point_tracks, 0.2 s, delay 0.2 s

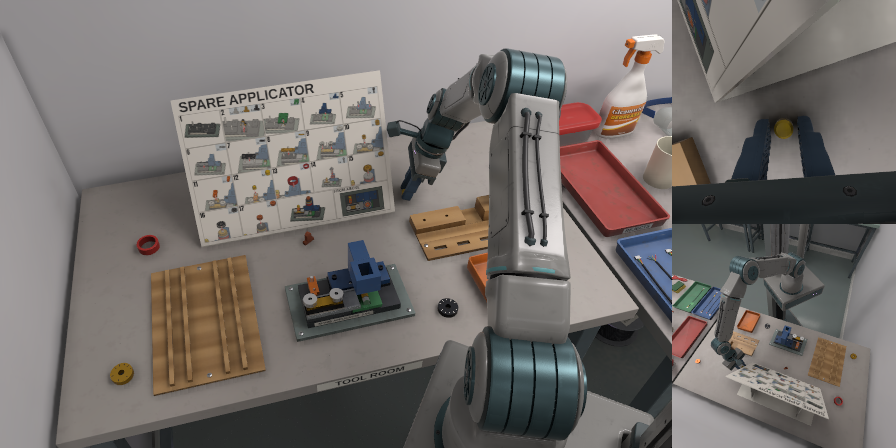R 159 -76 1266, -28 67 69, 1 -72 70, 23. Base. Camera 1677, -2 -69 -72
0: (427.3, 148.5, 1.183)
1: (406.8, 195.5, 1.251)
2: (405.4, 182.6, 1.281)
base: (0.000, 0.000, 0.000)

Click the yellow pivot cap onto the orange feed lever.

0: (427.8, 144.3, 1.176)
1: (406.8, 188.4, 1.252)
2: (406.1, 182.4, 1.265)
